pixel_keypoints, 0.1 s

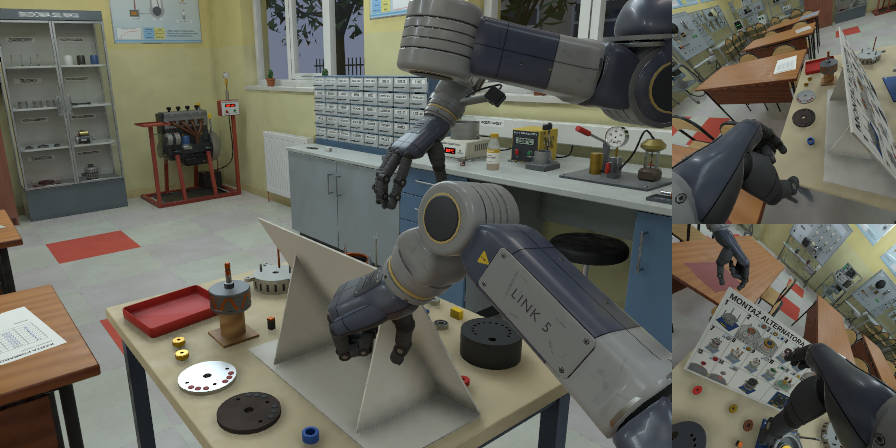R 141 -47 960, 3 96 28, -87 16 -47, 96, tips 15 -12 123, 21 106 124, 4 106 125, -13 107 122, -28 104 102. L 45 151 658, 14 83 54, 94 7 -34, 23, tips 15 -20 124, 15 -73 125, 6 -43 74, -10 -40 66, -22 -39 60. Base. Camera 1360, -3 -96 -28

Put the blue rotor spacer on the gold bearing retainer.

R581354500t500500500 L525570500556692499519683501t500500500i500500500m499500500r500500500l500500500 B537512486
